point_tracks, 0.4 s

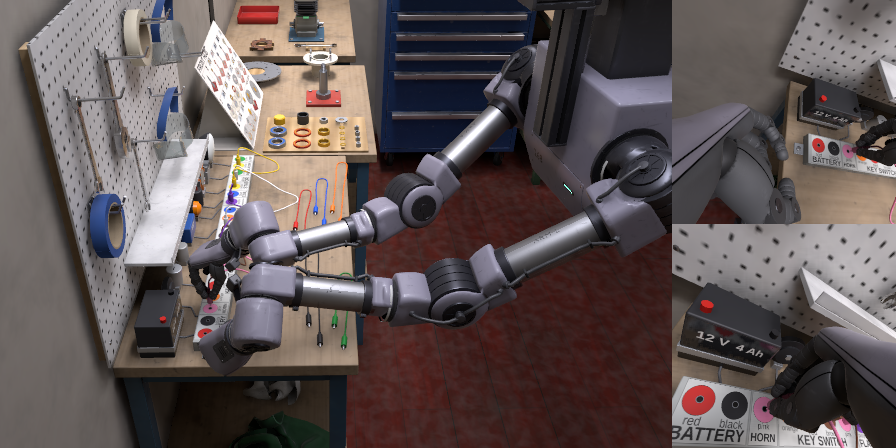R -265 143 1446, -6 83 56, -93 -24 26, 2, tips 15 38 124, 21 53 125, 5 57 126, -12 43 55, -28 40 50. L -188 201 1266, 14 1 99, 84 -54 -11, 10, tips 16 -29 108, 22 -64 109, 5 -43 74, -11 -40 66, -27 -38 59. Base. Camera 1000, 0 -83 -56
0: (205.0, 244.8, 1.379)
1: (212.6, 293.1, 1.443)
2: (203.0, 290.2, 1.449)
3: (0.015, 0.038, 0.124)
4: (0.021, 0.053, 0.125)
5: (0.005, 0.057, 0.126)
6: (-0.012, 0.043, 0.055)
7: (-0.028, 0.040, 0.050)
10: (211.3, 343.8, 1.147)
11: (238.6, 329.0, 1.265)
12: (225.2, 337.4, 1.268)
13: (0.016, -0.029, 0.108)
14: (0.022, -0.064, 0.109)
15: (0.005, -0.043, 0.074)
16: (-0.011, -0.040, 0.066)
17: (-0.027, -0.038, 0.059)
base: (0.000, 0.000, 0.000)

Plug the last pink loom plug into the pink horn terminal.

0: (203.6, 250.6, 1.372)
1: (211.5, 295.7, 1.444)
2: (202.9, 293.0, 1.449)
3: (0.017, 0.052, 0.119)
4: (0.021, 0.047, 0.123)
5: (0.005, 0.048, 0.122)
7: (-0.027, 0.040, 0.051)
10: (211.4, 343.9, 1.148)
11: (238.8, 329.0, 1.265)
12: (225.3, 337.5, 1.268)
14: (0.023, -0.064, 0.109)
17: (-0.028, -0.037, 0.059)
